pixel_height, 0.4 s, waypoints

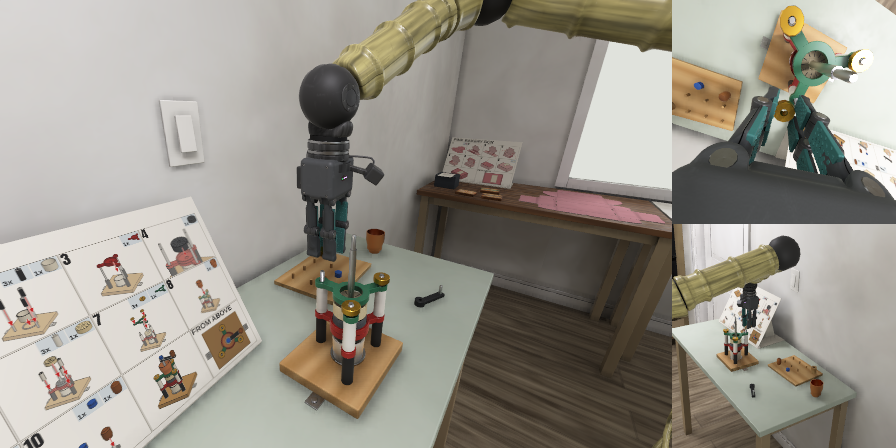R -9 216 476, 0 100 0, -44 0 -90, 23. Base. Camera 423, 1 35 94, 100 -3 0

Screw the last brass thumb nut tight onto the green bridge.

R322251201499493500491 B500500500
